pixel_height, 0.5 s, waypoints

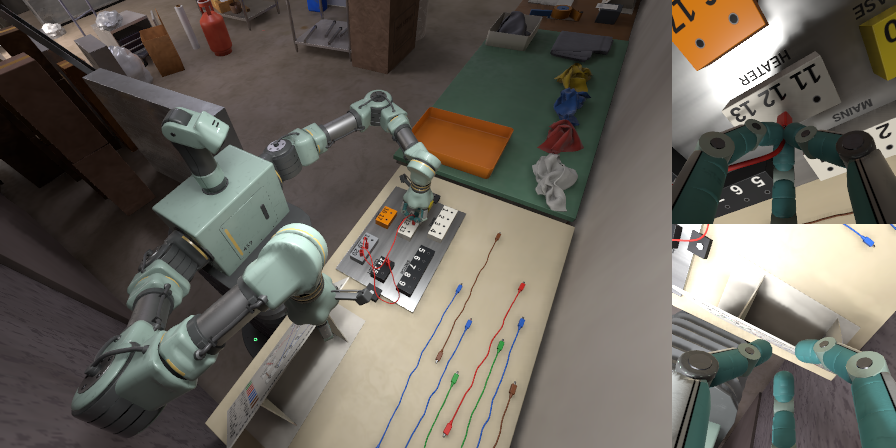R -92 578 200, 0 100 0, -57 0 -82, 23, tips 0 -20 147, 17 10 146, -17 9 146. L 190 862 644, -1 100 -3, 56 3 82, 1, tips 0 8 145, 8 -4 145, -7 -4 145. Base. Camera 947, -8 80 59, 99 10 0

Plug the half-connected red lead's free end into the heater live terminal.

R318317369500500500501t500500500i500500500m500500500 L413220064500500500499t500493497i490506494m509506495 B500500500
